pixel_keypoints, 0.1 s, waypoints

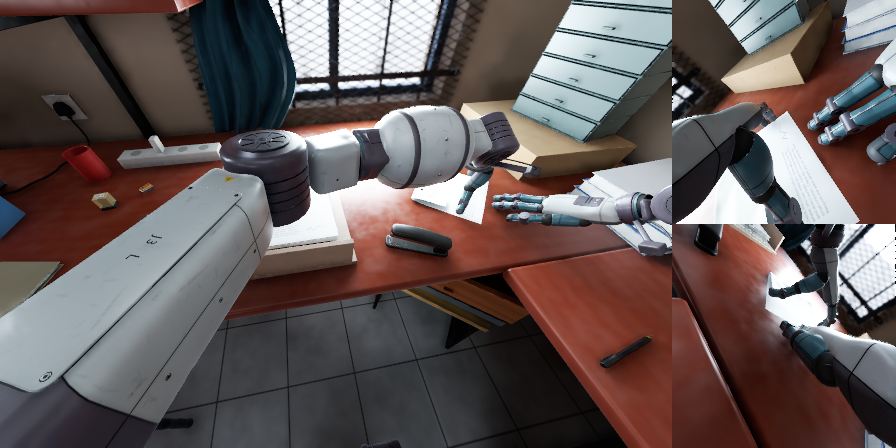R 548 26 612, 10 54 84, -62 -62 48, 36, tips 73 128 92, 37 178 119, 6 190 125. L 398 -90 683, 1 65 76, -56 63 -54, 119, tips 21 39 134, 30 -156 133, 6 -157 133. Camera 458, 0 -66 -75

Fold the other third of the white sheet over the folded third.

R730476507706524509688507502t500500499i500499501m501499501 L647407509622476508633439507t500503498i500500501m500500502
